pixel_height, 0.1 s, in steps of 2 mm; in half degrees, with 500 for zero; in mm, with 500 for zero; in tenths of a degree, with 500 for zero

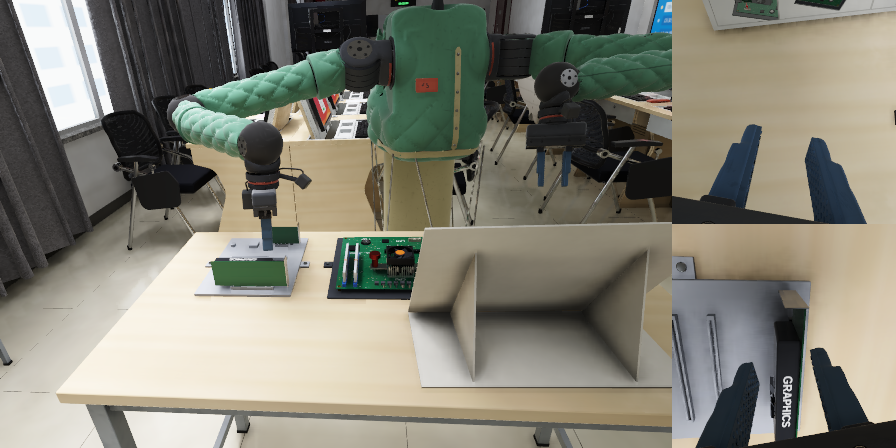R -168 405 786, -4 99 -10, 17 -9 -98, 40. L 454 319 841, -7 92 -39, -93 8 36, 34. Base. Camera 1325, -2 43 90, 100 5 0

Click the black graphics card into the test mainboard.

R258241459506517497500 L552180503500500500500 B500500500
